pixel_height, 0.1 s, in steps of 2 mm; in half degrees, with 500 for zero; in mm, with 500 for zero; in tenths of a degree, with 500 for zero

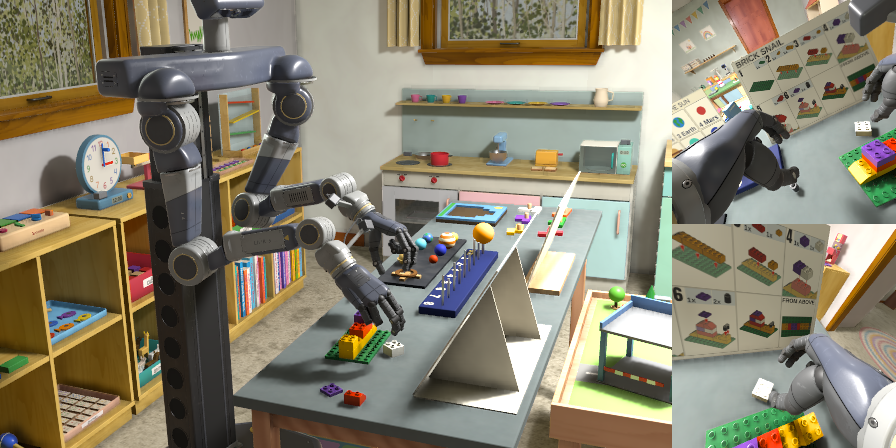R 89 628 1495, 34 93 15, 54 -6 -84, 47, tips 15 16 124, 24 77 125, 6 78 125, -10 40 66, -21 39 60. L 117 577 1701, 14 93 -33, -89 26 37, 46, tips 15 -16 124, 23 -77 126, 6 -77 125, -10 -41 66, -21 -39 59. Base. Camera 1444, -1 27 96, 100 3 0

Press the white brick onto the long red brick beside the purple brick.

R389325401504500501500t500500500i500501500m500500500r500500500l499500500 L407256439503500494500t500500500i500500500m500500500r500501500l501500500 B500500500
